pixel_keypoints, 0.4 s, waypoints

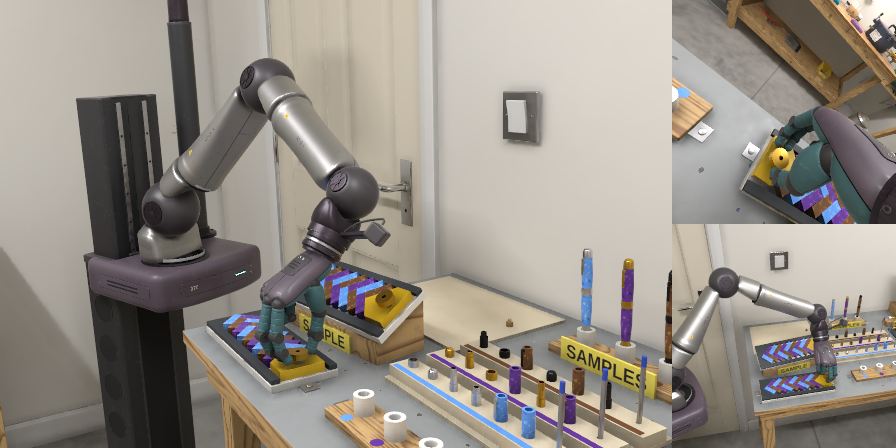R -55 177 1000, 5 97 22, -85 15 -50, 29, tips 13 24 124, 24 67 125, 6 68 125, -10 40 60, -22 40 55. Base. Camera 1295, -4 -97 -22

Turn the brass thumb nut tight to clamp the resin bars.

R456563502462680502460690502t503517495i498493498m500492497r500500503l501499503 B500500500
